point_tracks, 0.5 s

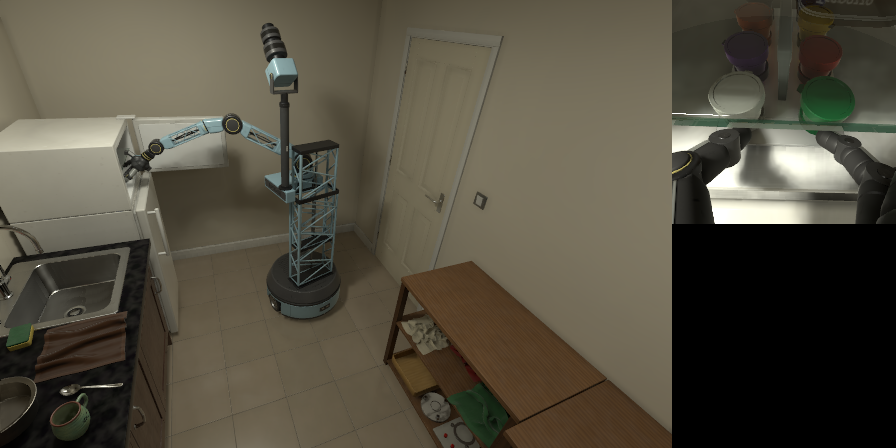R -1277 -279 1976, -75 66 9, -36 -52 77, 70, tips 0 -48 176, 30 124 157, 0 46 178, -30 125 157. Base. Camera 1261, 7 -85 -53
0: (137.7, 163.5, 1.966)
1: (122.9, 180.0, 1.941)
2: (124.9, 173.9, 2.011)
3: (0.000, -0.048, 0.176)
4: (0.030, 0.124, 0.157)
5: (0.000, 0.046, 0.178)
6: (-0.030, 0.125, 0.157)
base: (0.000, 0.000, 0.000)

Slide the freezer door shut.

0: (152.9, 161.6, 1.990)
1: (137.4, 177.1, 1.962)
2: (139.0, 171.2, 2.031)
5: (0.000, 0.045, 0.178)
